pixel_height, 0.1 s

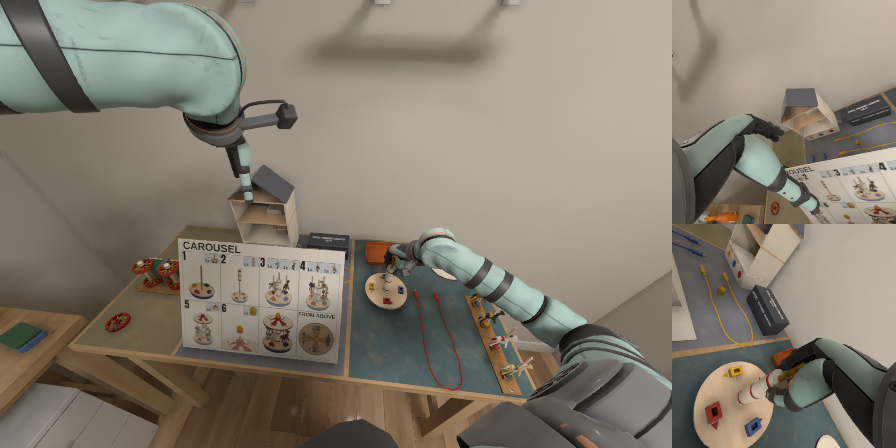R 179 523 439, -4 100 1, -38 -2 93, 17, tips 14 25 104, 18 56 105, 4 53 105. L -153 190 344, 0 100 0, 40 0 -91, 81, tips 13 10 103, 18 -89 104, 3 -90 105. Base. Camera 652, 1 63 78, 100 -2 0

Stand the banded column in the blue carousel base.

R391268129500500500502t500498500i500502500m500501500 L244183462
